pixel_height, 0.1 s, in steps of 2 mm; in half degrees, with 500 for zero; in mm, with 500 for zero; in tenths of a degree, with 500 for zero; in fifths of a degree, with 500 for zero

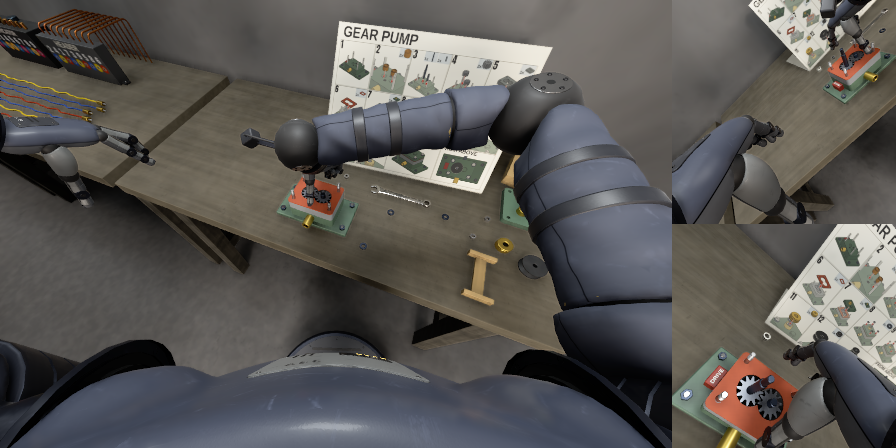R -41 436 386, -2 100 -2, 31 2 95, 96, tips 15 -12 123, 24 106 124, 6 106 125, -10 40 66, -21 39 59. L -391 317 290, 0 100 0, -52 0 -86, 96, tips 15 12 123, 21 -106 124, 4 -106 125, -13 -107 122, -28 -104 102. Base. Head 1 58. Camera 1410, 0 85 52, 100 0 0

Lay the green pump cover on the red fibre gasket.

R334176495500484500500t500500500i500501500m500500500r500500500l499500499 L117178546500500500500 B500500500
